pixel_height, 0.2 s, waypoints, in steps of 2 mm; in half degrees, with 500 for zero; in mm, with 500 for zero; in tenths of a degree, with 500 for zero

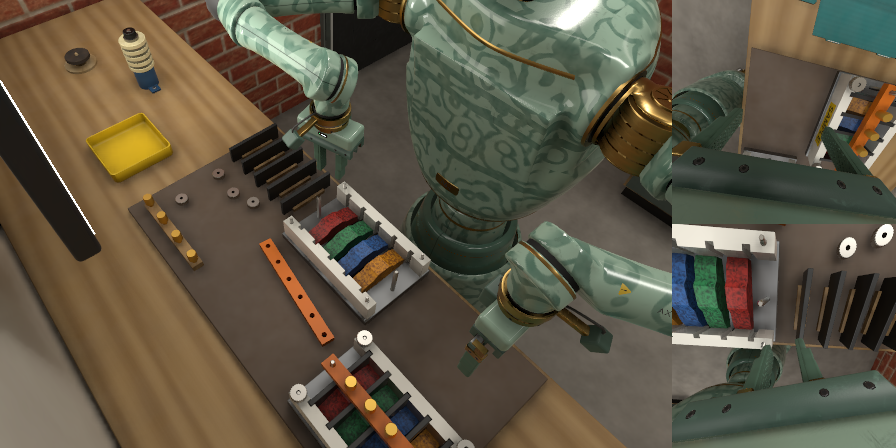R -5 691 611, 0 100 0, -84 0 54, 32. L 227 641 249, 0 100 0, -77 0 -64, 110. Base. Camera 1597, 1 82 57, 100 -1 0

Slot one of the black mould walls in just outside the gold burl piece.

R320164445500532500500 L494339477500500499500 B500500500
